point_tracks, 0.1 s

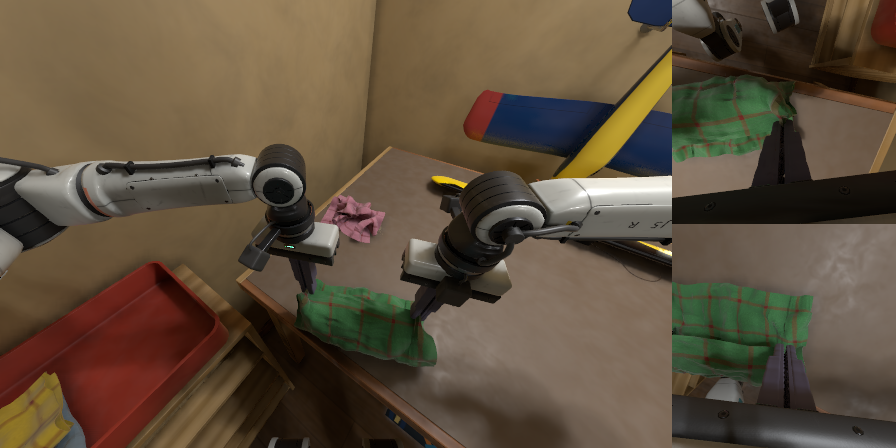R 155 163 419, -5 70 72, 97 22 -14, 3. L -55 126 457, 5 72 69, -97 -14 22, 3. Base. Head 0 45. Camera 1306, 0 -71 -71
0: (443.6, 276.7, 0.333)
1: (411.8, 308.6, 0.421)
2: (424.0, 311.9, 0.418)
10: (298.1, 246.8, 0.374)
11: (302.7, 283.6, 0.459)
12: (313.1, 285.8, 0.455)
base: (0.000, 0.000, 0.000)
head: (0.002, 0.786)

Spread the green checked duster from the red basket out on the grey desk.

0: (439.3, 268.4, 0.366)
1: (411.6, 299.7, 0.454)
2: (423.0, 302.6, 0.450)
10: (306.8, 242.1, 0.407)
11: (308.3, 276.7, 0.493)
12: (318.7, 279.0, 0.488)
head: (0.005, 0.785)
